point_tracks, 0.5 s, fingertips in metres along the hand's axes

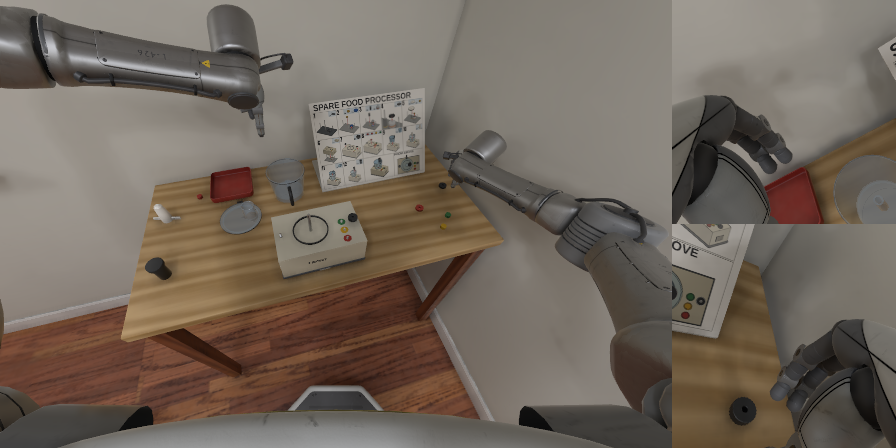R 414 -160 907, 1 61 79, 30 -76 58, 39, tips 14 23 134, 26 78 135, 6 78 135, -11 44 71. L -197 -261 654, 0 62 79, 39 73 -57, 71, tips 11 -7 134, 26 -94 136, 7 -95 135, -11 -43 71. Base. Head 0 52. Camera 686, 0 -62 -79
0: (465.8, 149.3, 0.812)
1: (452.1, 183.4, 0.890)
2: (452.8, 172.4, 0.924)
3 thumb: (0.014, 0.023, 0.134)
4 index: (0.026, 0.078, 0.135)
5 middle: (0.006, 0.078, 0.135)
6 ring: (-0.011, 0.044, 0.071)
10: (244.7, 69.0, 0.560)
11: (261.7, 129.7, 0.628)
12: (254.0, 111.8, 0.680)
13 thumb: (0.011, -0.007, 0.134)
14 index: (0.026, -0.094, 0.136)
15 middle: (0.007, -0.095, 0.135)
16 ring: (-0.011, -0.043, 0.071)
base: (0.000, 0.000, 0.000)
head: (0.001, 0.901)

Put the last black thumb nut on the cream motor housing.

0: (461.0, 150.8, 0.831)
1: (448.1, 184.0, 0.910)
2: (448.8, 173.2, 0.944)
6 ring: (-0.011, 0.044, 0.070)
10: (245.3, 69.0, 0.560)
11: (262.2, 129.6, 0.628)
12: (254.5, 111.7, 0.680)
15 middle: (0.007, -0.094, 0.136)
16 ring: (-0.011, -0.044, 0.071)
